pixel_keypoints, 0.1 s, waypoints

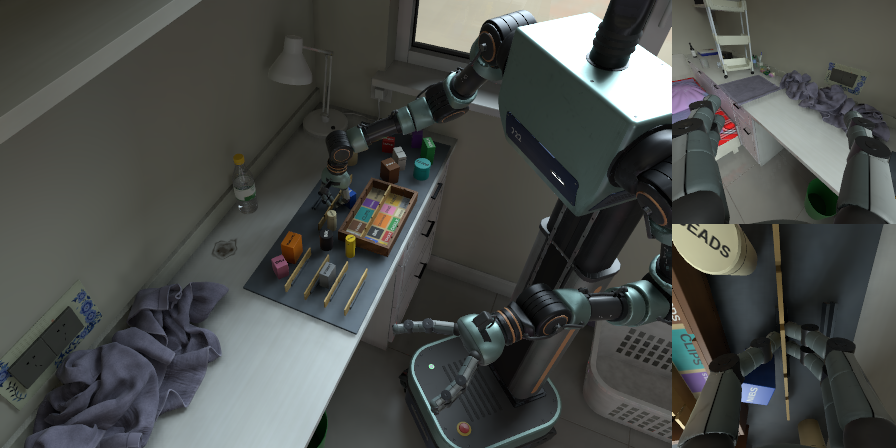R -8 -68 1639, -7 64 77, -90 -38 22, 1, tips 0 -11 146, 12 8 147, -12 8 147. L 141 238 879, -92 38 -7, -34 -70 63, 126, tips 0 75 145, 12 -74 147, -12 -74 147. Base. Camera 1210, -1 -67 -74

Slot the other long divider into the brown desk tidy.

R499411481497454482494451481t500528482i500480488m500478487 L645665500564654500601766500 B500500500
